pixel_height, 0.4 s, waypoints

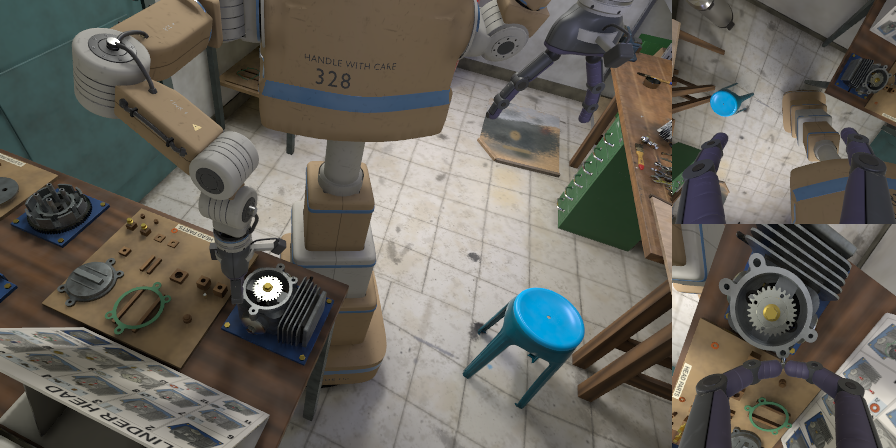R -115 680 428, 0 100 0, 11 0 -99, 2, tips 0 -10 130, 0 8 131. L 341 304 527, 0 100 0, -100 0 -9, 126, tips 0 75 146, 0 -74 147. Base. Camera 790, 8 74 67, 99 -10 0

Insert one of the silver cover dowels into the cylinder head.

R239289106500500500498t500516489i500476481 L540112485500500500500 B500500500
